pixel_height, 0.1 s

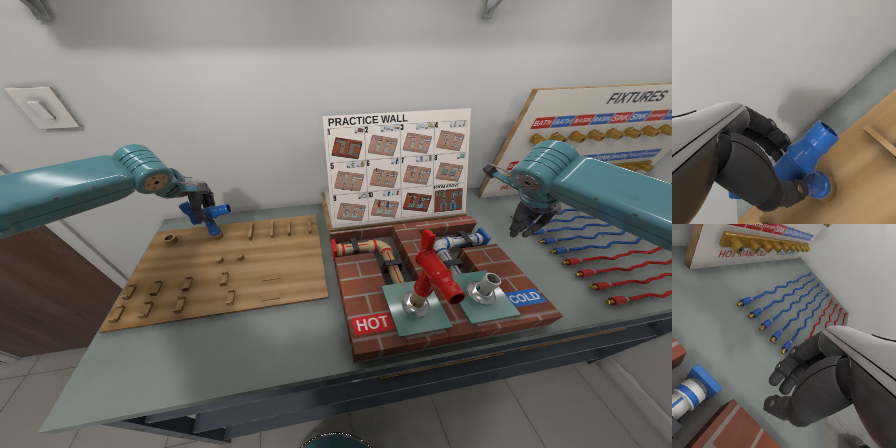R 447 385 386, 0 100 0, 96 0 28, 11, tips 16 34 124, 24 60 125, 7 60 125. L -359 402 476, -1 100 1, 18 1 -98, 29, tips 16 -25 124, 24 -68 125, 7 -69 125. Base. Head 0 43. Camera 507, 0 68 73, 100 0 0

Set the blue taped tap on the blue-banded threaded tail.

R519230122t500500500i500500500m500499500 L204208117500500500485t501485496i499508498m500508498 B500500500
